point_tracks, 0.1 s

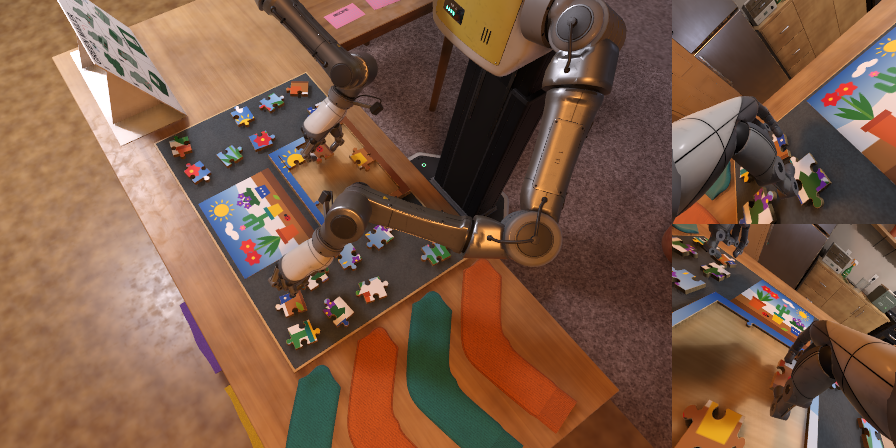R -31 -173 1247, 1 53 85, -84 46 -27, 26, tips 15 22 122, 17 78 124, 7 49 68, -11 46 60. L -81 120 1088, 0 50 87, 89 -40 23, 30, tips 14 -19 122, 16 -83 124, 7 -47 80, -11 -43 71. Base. Camera 1896, 0 -49 -87
0: (320.7, 120.0, 1.145)
1: (330.2, 149.9, 1.253)
2: (314.6, 157.7, 1.240)
3: (0.015, 0.022, 0.122)
4: (0.017, 0.078, 0.124)
5: (0.007, 0.049, 0.068)
6: (-0.011, 0.046, 0.060)
10: (294.1, 253.9, 0.983)
11: (308.2, 273.4, 1.093)
12: (287.5, 283.2, 1.082)
13: (0.014, -0.019, 0.122)
14: (0.016, -0.083, 0.124)
15: (0.007, -0.047, 0.080)
16: (-0.011, -0.043, 0.071)
base: (0.000, 0.000, 0.000)

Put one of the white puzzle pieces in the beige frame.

0: (349.6, 127.6, 1.133)
1: (354.2, 158.2, 1.240)
2: (343.9, 163.5, 1.231)
3: (0.016, 0.034, 0.119)
4: (0.019, 0.066, 0.120)
5: (0.007, 0.049, 0.067)
10: (294.8, 278.1, 0.958)
11: (308.9, 295.5, 1.069)
12: (287.4, 305.4, 1.057)
13: (0.014, -0.018, 0.122)
14: (0.016, -0.082, 0.124)
